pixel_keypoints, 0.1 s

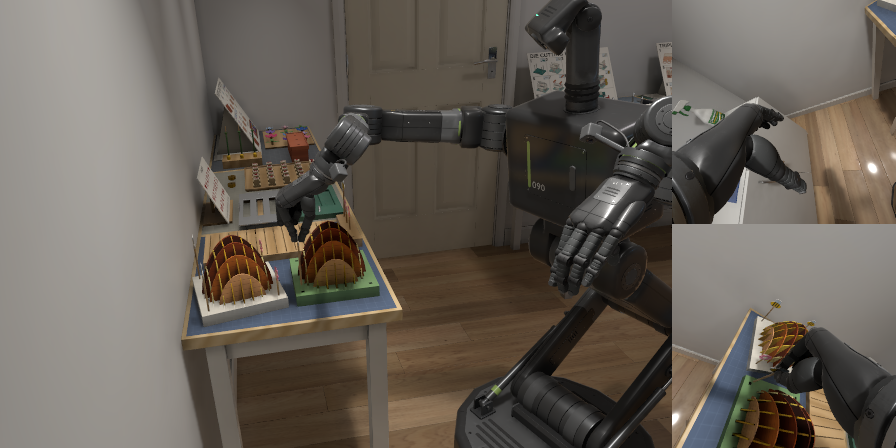R -81 25 1134, 0 90 43, -100 0 0, 0, tips 15 38 125, 17 50 125, 7 43 72, -10 40 65, -21 39 58. L 362 65 801, 6 91 40, 87 -24 43, 96, tips 15 12 123, 21 -106 124, 4 -106 125, -13 -107 122, -28 -104 102. Base. Camera 629, -5 -91 -40

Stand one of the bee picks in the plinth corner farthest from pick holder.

R459443504464523503455523503t500504500i500501500m500500501r500500501l501500500 L758449501773548501720581501 B500500500
